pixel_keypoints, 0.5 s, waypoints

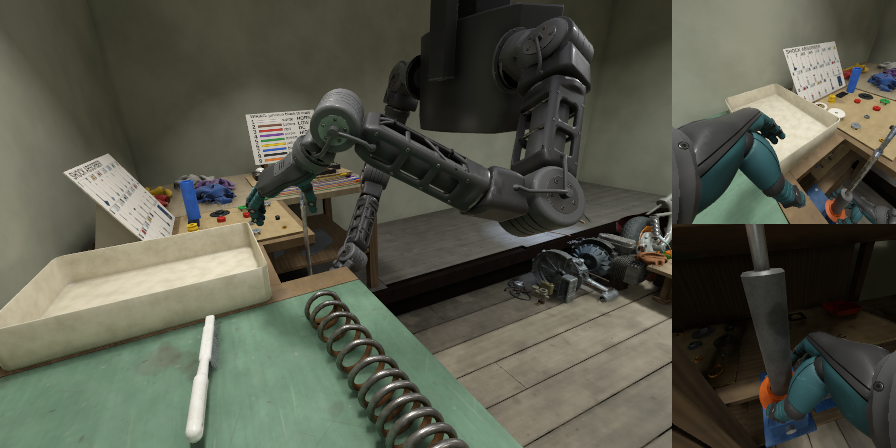R -60 288 933, -3 95 -30, -99 2 15, 37, tips 16 10 124, 16 81 126, 6 44 65, -10 42 58. L -95 -29 619, 3 64 77, 100 -8 2, 84, tips 15 3 124, 21 -96 126, 4 -96 126, -12 -97 122. Base. Camera 1182, -7 -94 -35

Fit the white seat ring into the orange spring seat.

R479573498489635497467634499t499500500i499503500m500500509r500499507 L440402501476474501425478499t500500500i500500500m500500500r499501500 B500500500
